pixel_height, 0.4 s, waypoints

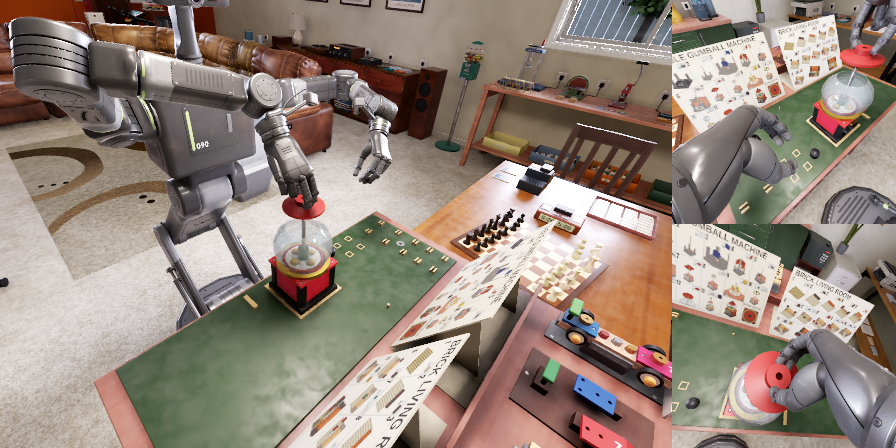R -47 371 596, 13 98 16, 52 7 -85, 31, tips 15 20 124, 24 66 125, 6 66 125, -10 43 56, -22 42 51. L 103 438 843, -49 84 -25, -45 0 89, 27, tips 15 -26 125, 23 -68 125, 6 -68 125, -10 -40 66, -21 -39 59. Base. Camera 680, 4 59 80, 100 -7 0

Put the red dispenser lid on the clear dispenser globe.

R303198304498500500485t501518496i499492498m500492497r500500500l501499501 L359175242500500500499t500500500i500500500m500500500r500500500l500500500 B500500500
